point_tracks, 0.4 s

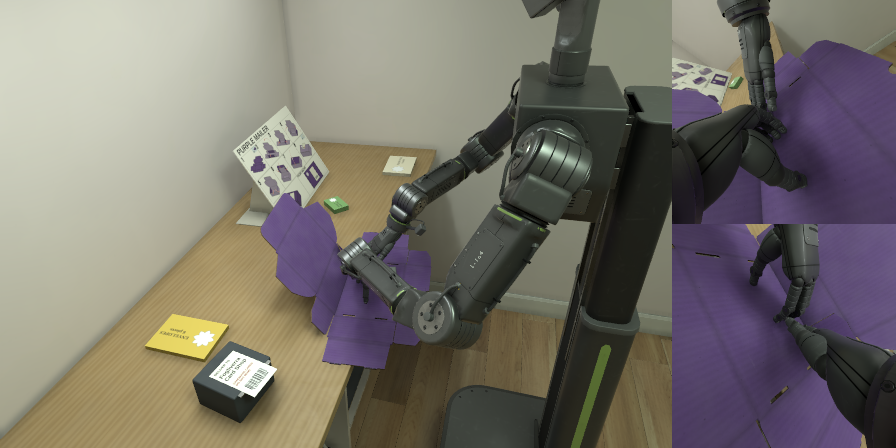R 146 115 1345, 24 81 54, -95 31 -5, 25, tips 47 87 63, 22 121 81, 4 129 86, -15 121 82, -34 103 71. L 79 170 1262, 7 84 53, -8 54 -84, 60, tips 12 -3 105, 18 -76 105, 4 -75 105, -10 -76 102, -23 -77 91. Base. Camera 1629, -7 -85 -53
0: (379.6, 230.0, 1.279)
1: (395.3, 262.0, 1.346)
2: (379.9, 267.2, 1.343)
3: (0.047, 0.087, 0.063)
4: (0.022, 0.121, 0.081)
5: (0.004, 0.129, 0.086)
6: (-0.015, 0.121, 0.082)
7: (-0.034, 0.103, 0.071)
10: (363.9, 251.0, 1.198)
11: (365.0, 298.9, 1.228)
12: (365.8, 278.8, 1.295)
13: (0.012, -0.003, 0.105)
14: (0.018, -0.076, 0.105)
15: (0.004, -0.075, 0.105)
16: (-0.010, -0.076, 0.102)
17: (-0.023, -0.077, 0.091)
base: (0.000, 0.000, 0.000)

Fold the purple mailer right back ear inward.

0: (395.6, 218.5, 1.324)
1: (408.1, 248.7, 1.398)
2: (394.5, 255.3, 1.387)
5: (0.004, 0.130, 0.085)
7: (-0.034, 0.103, 0.072)
10: (363.8, 253.6, 1.202)
11: (365.2, 301.1, 1.233)
12: (365.9, 281.9, 1.298)
13: (0.013, -0.006, 0.105)
14: (0.018, -0.074, 0.105)
15: (0.003, -0.076, 0.105)
17: (-0.023, -0.078, 0.091)
